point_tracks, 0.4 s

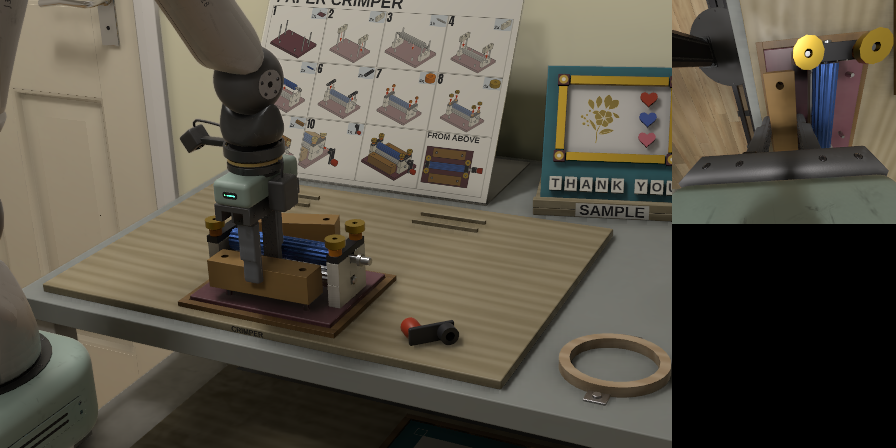R -85 48 1313, 5 93 38, 47 -35 81, 34. Camera 611, -5 -92 -38
0: (254.8, 167.0, 1.268)
1: (250.4, 272.7, 1.291)
2: (274.3, 255.0, 1.335)

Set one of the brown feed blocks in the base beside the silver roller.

0: (256.1, 179.9, 1.274)
1: (253.3, 283.8, 1.299)
2: (274.3, 267.8, 1.338)
